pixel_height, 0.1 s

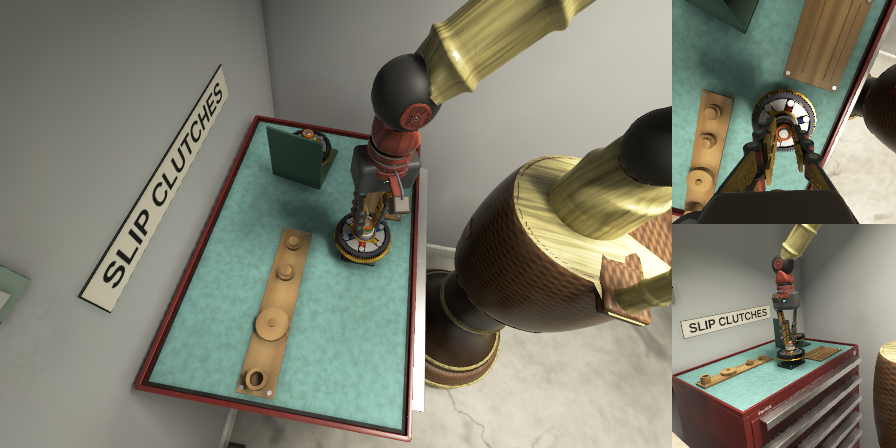R 100 503 317, 0 100 1, 98 0 18, 22. Camera 609, 7 85 52, 100 -8 0

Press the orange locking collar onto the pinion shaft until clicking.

R367219106500500500514
